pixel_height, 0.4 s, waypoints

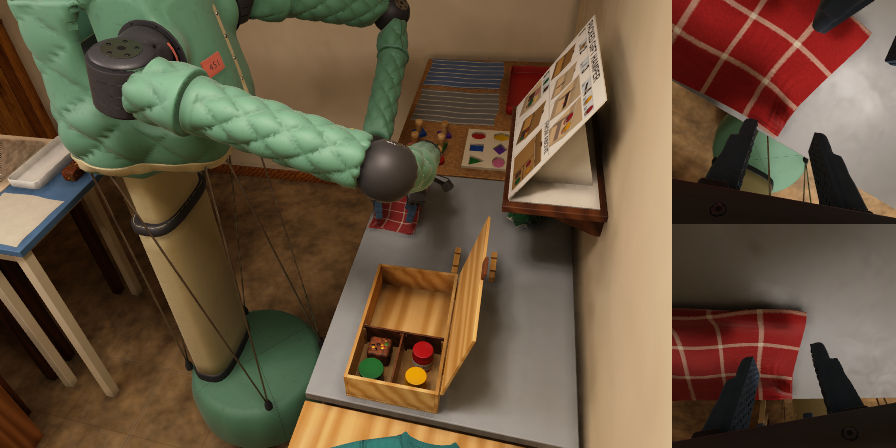R 118 1057 1258, -20 98 6, -8 5 -100, 46. L 25 1058 1285, 1 100 0, 7 0 -100, 46. Base. Camera 1129, -6 65 76, 100 10 0

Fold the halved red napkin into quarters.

R408228013504506498503 L378222014505507500503 B500500500
